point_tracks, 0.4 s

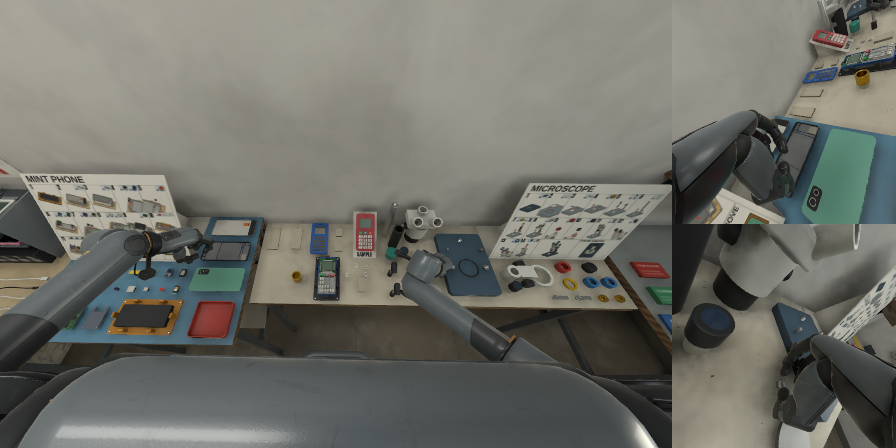R 338 176 789, 15 67 73, 79 -53 32, 6, tips 17 30 108, 25 62 109, 6 44 75, -13 40 67. L -411 92 685, 1 55 83, -58 68 -45, 2, tips 18 -33 108, 25 -60 109, 6 -44 75, -13 -40 67. Base. Camera 757, 0 -56 -83
0: (437.2, 253.5, 0.701)
1: (428.4, 275.1, 0.785)
2: (433.3, 270.7, 0.793)
3: (0.017, 0.030, 0.108)
4: (0.025, 0.062, 0.109)
5: (0.006, 0.044, 0.075)
6: (-0.013, 0.040, 0.067)
10: (177.2, 232.7, 0.585)
11: (197.4, 255.7, 0.680)
12: (203.6, 250.3, 0.690)
13: (0.018, -0.033, 0.108)
14: (0.025, -0.060, 0.109)
15: (0.006, -0.044, 0.075)
16: (-0.013, -0.040, 0.067)
base: (0.000, 0.000, 0.000)

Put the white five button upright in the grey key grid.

0: (435.9, 255.0, 0.710)
1: (427.3, 276.2, 0.793)
2: (432.1, 271.8, 0.802)
3: (0.017, 0.031, 0.107)
5: (0.006, 0.044, 0.074)
10: (177.2, 232.7, 0.585)
11: (197.4, 255.7, 0.680)
12: (203.7, 250.3, 0.690)
15: (0.006, -0.044, 0.074)
16: (-0.013, -0.040, 0.066)
